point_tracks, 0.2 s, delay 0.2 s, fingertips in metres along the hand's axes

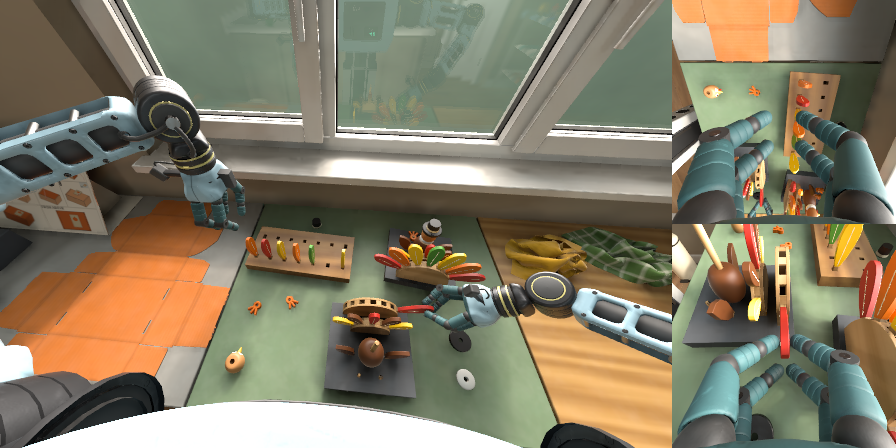R 232 208 537, -72 36 59, 11 -79 61, 10, tips 19 -13 131, 19 14 131, -19 10 131, -19 -8 131. L -226 -14 471, 0 63 78, 9 -78 62, 24, tips 19 20 131, 19 -20 131, -19 -20 131, -19 20 131. Base. Camera 634, 0 -63 -78
0: (488.1, 302.3, 0.466)
1: (432.7, 316.3, 0.528)
2: (430.8, 303.4, 0.546)
3 thumb: (0.019, -0.013, 0.131)
4 index: (0.019, 0.014, 0.131)
5 middle: (-0.019, 0.010, 0.131)
6 ring: (-0.019, -0.008, 0.131)
10: (201.3, 170.2, 0.378)
11: (231.8, 208.7, 0.485)
12: (223.6, 224.5, 0.458)
13 thumb: (0.019, 0.020, 0.131)
14 index: (0.019, -0.020, 0.131)
15 middle: (-0.019, -0.020, 0.131)
16 ring: (-0.019, 0.020, 0.131)
base: (0.000, 0.000, 0.000)

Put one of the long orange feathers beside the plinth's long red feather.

0: (510.5, 296.2, 0.434)
1: (449.3, 315.0, 0.492)
2: (445.5, 295.4, 0.518)
3 thumb: (0.019, -0.020, 0.131)
4 index: (0.019, 0.021, 0.131)
5 middle: (-0.019, 0.019, 0.131)
6 ring: (-0.019, -0.019, 0.131)
10: (201.2, 170.2, 0.378)
11: (231.8, 208.7, 0.485)
12: (223.6, 224.5, 0.457)
